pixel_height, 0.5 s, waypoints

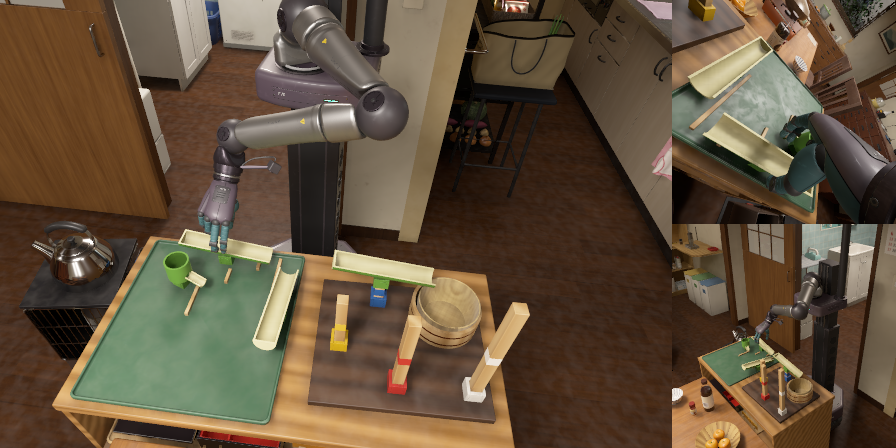R -233 761 723, -14 99 2, -12 0 -99, 63, tips 15 8 124, 24 86 125, 7 86 126, -10 40 66, -21 39 60. Base. Camera 853, 3 70 71, 100 -4 0

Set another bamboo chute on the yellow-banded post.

R226244060t500499500i500500500m499501500r500500500l500500499 B500500500
